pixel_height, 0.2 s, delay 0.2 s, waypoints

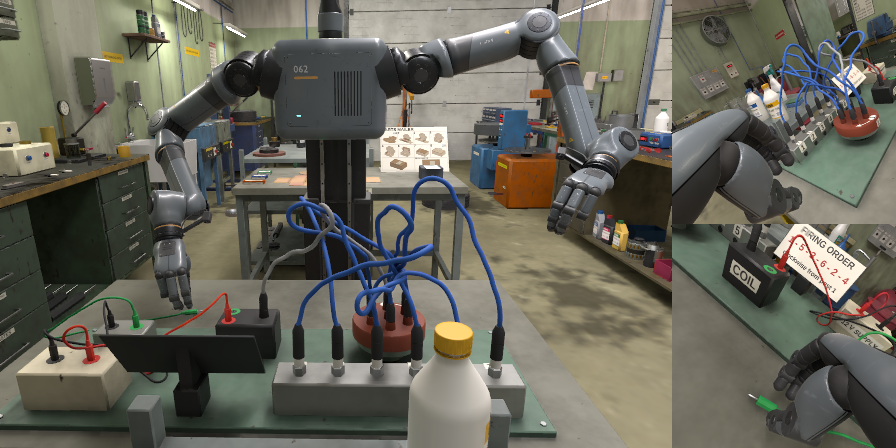R -342 435 913, 11 99 3, 17 1 -98, 21, tips 17 28 124, 25 66 124, 6 66 124, -13 40 67. L 428 250 832, -40 90 -14, 51 35 79, 24, tips 16 -27 124, 25 -67 125, 6 -67 125, -13 -41 66. Base. Camera 473, 0 28 96, 100 1 0

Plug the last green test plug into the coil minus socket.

R186306020499500501501t500499500i500501500r500500500 L557225222500500500499t500500500i500501500m500501500r500500499 B500500500
